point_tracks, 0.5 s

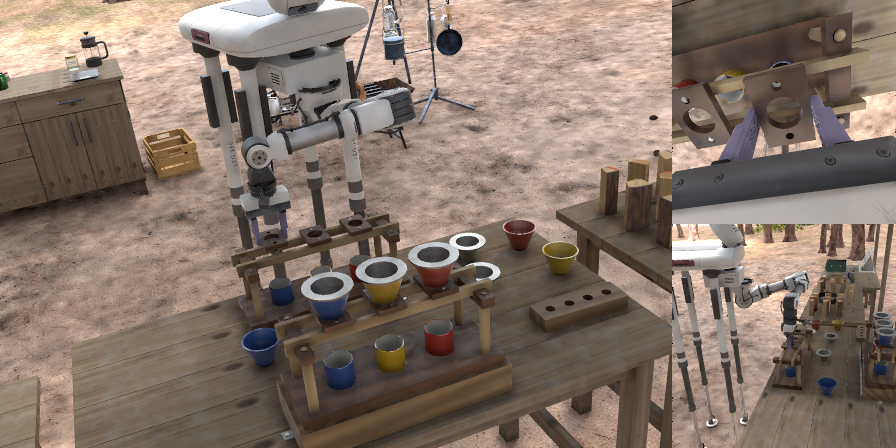R -160 32 1776, 11 89 45, -93 25 -26, 57. Base. Camera 1010, -12 -89 -45
0: (262.7, 191.9, 1.722)
1: (285.1, 231.8, 1.786)
2: (255.5, 239.8, 1.766)
base: (0.000, 0.000, 0.000)

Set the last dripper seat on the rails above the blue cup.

0: (263.5, 193.8, 1.725)
1: (284.1, 234.0, 1.788)
2: (258.0, 241.0, 1.771)
